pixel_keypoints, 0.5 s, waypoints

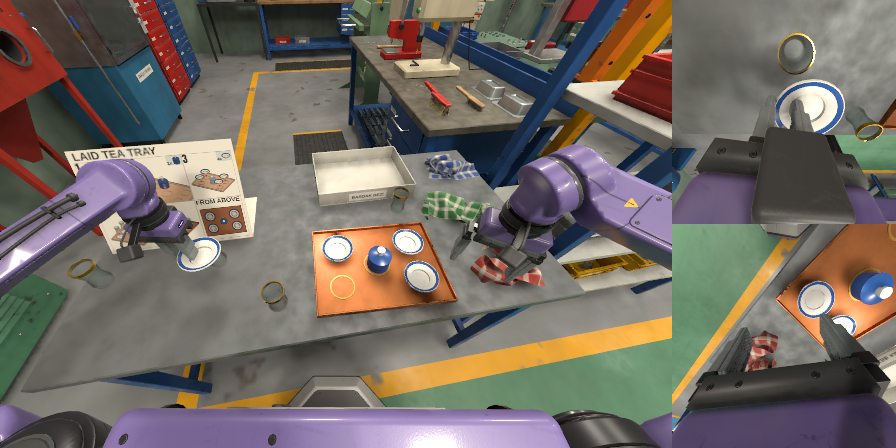R 298 78 458, 0 64 77, -89 -35 30, 94. L -358 68 530, 0 64 77, 100 2 -2, 25. Base. Head 0 50. Camera 1392, 0 -64 -77

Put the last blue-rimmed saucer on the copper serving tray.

R681499498675573498615539497 L318492499357542499342541499 B507500578 E501500
